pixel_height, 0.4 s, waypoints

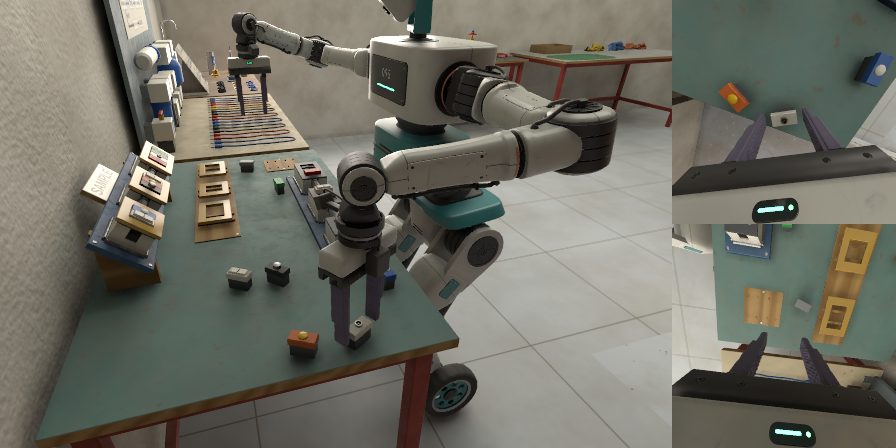R -275 320 1353, 0 100 0, -96 0 -28, 62. L 33 468 500, 0 100 0, 67 0 74, 68. Base. Camera 508, 0 49 87, 100 1 0

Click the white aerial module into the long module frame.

R253110188500500500500 L357323040500500500467 B500500500
